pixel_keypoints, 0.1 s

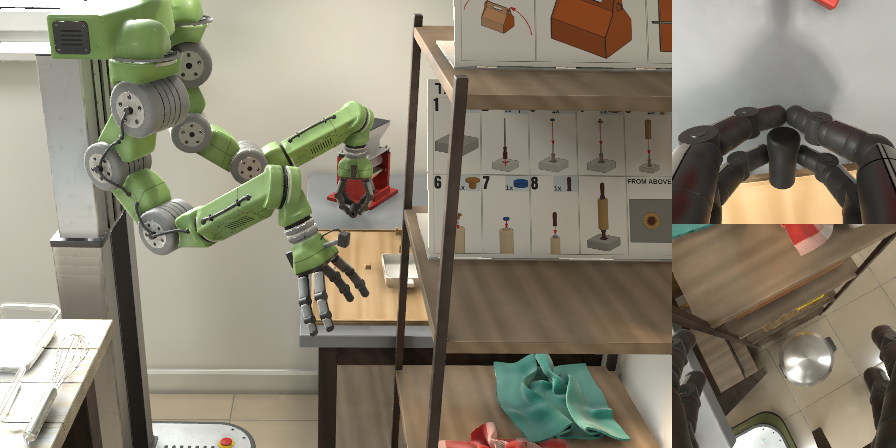R 6 159 1473, 42 90 13, -45 33 -83, 126, tips 18 -74 147, 18 74 147, -18 74 147, -18 -74 147. L 52 -46 2170, 0 91 41, 99 6 -13, 0, tips 18 8 143, 18 -6 143, -18 -17 146, -18 16 146. Base. Camera 869, 2 -92 -40

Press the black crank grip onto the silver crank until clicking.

R475540500519602500484651500t500500500i500500500m500500500r500500500 L515410502520471503510471500t500505502i500493503m500504499r500496499 B500500500
